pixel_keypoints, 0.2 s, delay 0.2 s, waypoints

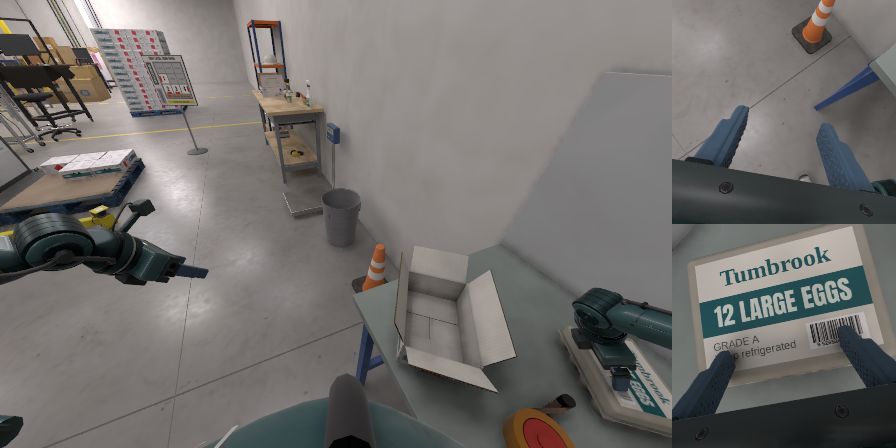R 636 323 533, 52 75 41, -25 60 -76, 100. L -320 93 489, 27 33 90, 89 28 -36, 66. Base. Camera 667, 0 -79 -62

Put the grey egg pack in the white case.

R738647540718644560759723553 L295545502368573501342552501
